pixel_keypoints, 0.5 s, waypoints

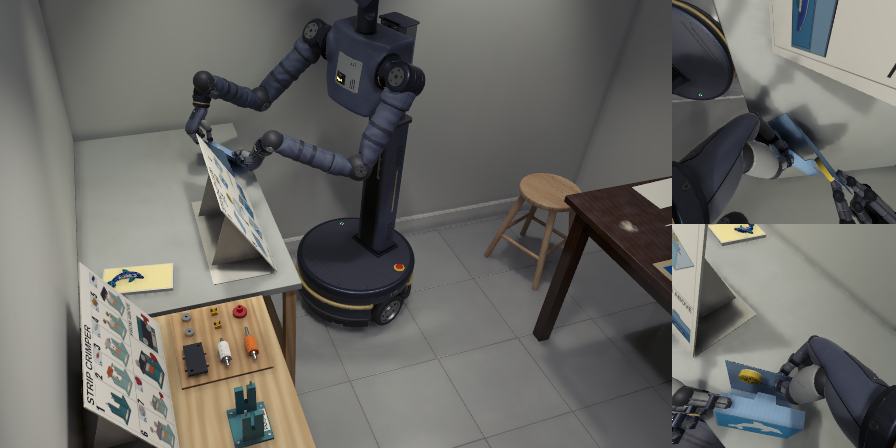R -455 -280 2174, 36 75 55, -74 59 -31, 0, tips 15 39 124, 17 50 125, 6 45 63, -10 43 56, -22 42 51. L -359 -243 2191, -80 -29 53, -15 -75 -64, 0, tips 15 -40 124, 17 -50 125, 6 -45 63, -10 -43 56, -22 -42 51. Base. Camera 1257, 5 -79 -62

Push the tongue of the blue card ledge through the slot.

R358336504377377503370383501t501508497i500491496m500500500r500500500l501499501 L424409500399394500400401500t505481492i502514494m500500500r500501500l500500500 B500500500
